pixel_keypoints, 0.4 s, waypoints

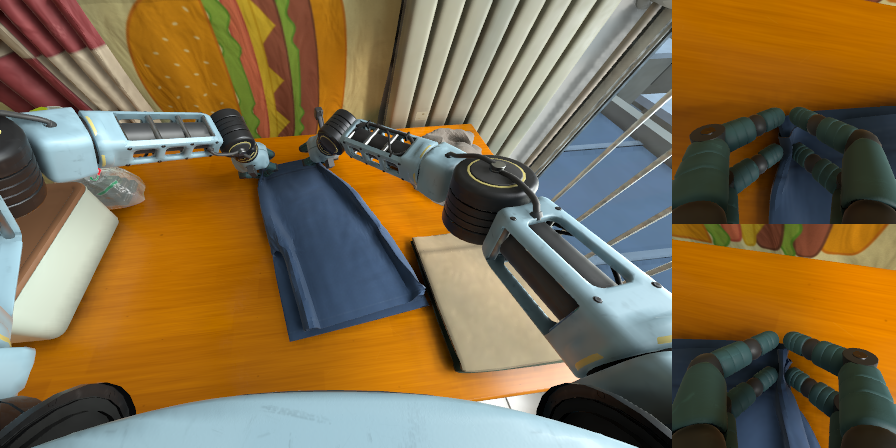R -57 -197 723, -29 -5 96, 93 -25 27, 3, tips 19 -12 127, 19 7 125, -19 8 126, -19 -14 128. L -211 -154 696, -6 8 100, 97 -23 8, 3, tips 19 12 127, 19 -7 125, -19 -8 125, -19 13 127. Base. Head 0 55. Camera 509, 0 -57 -82

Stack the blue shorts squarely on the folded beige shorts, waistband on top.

R489382502472400499485396505t500494505i500511506m500515507r500493505 L413393504432414504417418502t500506504i500489506m500486507r500509505 B500500500 E499500
